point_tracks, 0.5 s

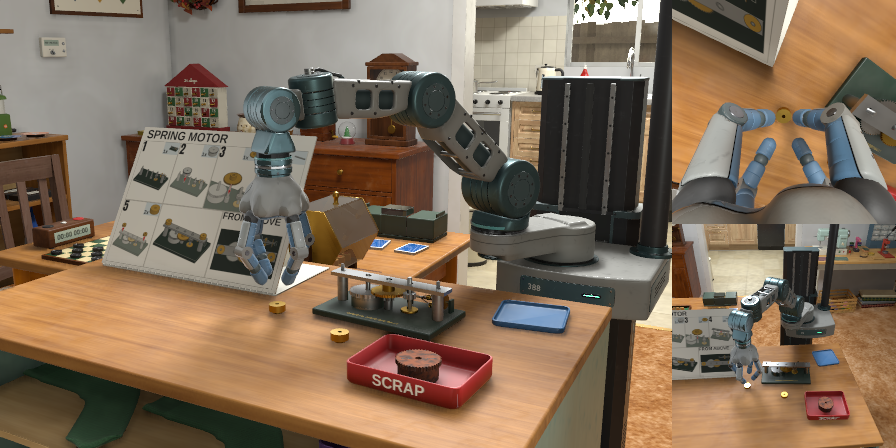R -96 76 1232, 1 97 23, 64 17 -75, 39, tips 0 -29 157, 29 0 158, 0 29 157, -29 0 157. Base. Camera 423, -1 -97 -23
0: (273.5, 197.3, 1.205)
1: (265.2, 265.9, 1.254)
2: (286.6, 273.6, 1.210)
3: (0.000, -0.029, 0.157)
4: (0.029, 0.000, 0.158)
5: (0.000, 0.029, 0.157)
6: (-0.029, 0.000, 0.157)
base: (0.000, 0.000, 0.000)

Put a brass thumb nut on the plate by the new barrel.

0: (273.3, 219.1, 1.212)
1: (265.0, 286.4, 1.262)
2: (286.3, 294.9, 1.218)
4: (0.029, 0.000, 0.157)
5: (0.000, 0.030, 0.157)
6: (-0.030, 0.000, 0.157)
